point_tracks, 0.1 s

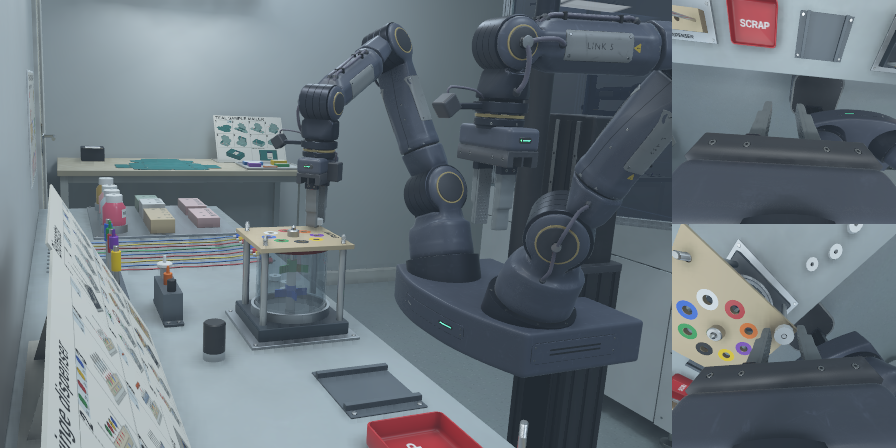R -39 -11 1296, -5 98 20, 31 -17 94, 37. L 204 -8 880, -5 98 19, -39 -20 90, 34. Base. Camera 432, 5 -98 -19
0: (317.8, 156.1, 1.272)
1: (309.9, 219.9, 1.269)
2: (319.6, 215.1, 1.322)
10: (497.4, 125.5, 0.857)
11: (476.9, 212.9, 0.905)
12: (500.9, 220.6, 0.856)
base: (0.000, 0.000, 0.000)

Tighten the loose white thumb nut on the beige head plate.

0: (318.2, 156.0, 1.272)
1: (317.3, 220.3, 1.268)
2: (313.2, 214.7, 1.323)
10: (497.6, 125.5, 0.857)
11: (477.0, 213.0, 0.904)
12: (501.0, 220.6, 0.856)
